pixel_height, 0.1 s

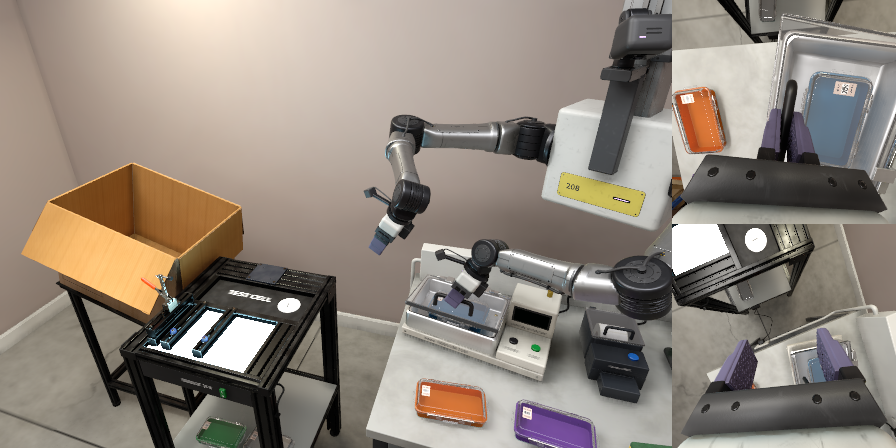R 111 585 1013, -34 88 34, 53 -12 84, 74. L 300 747 952, -45 89 6, 50 19 84, 12. Base. Camera 902, -1 47 88, 100 3 0

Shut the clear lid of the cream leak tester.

R382238317 L451302145499501502488 B500500500
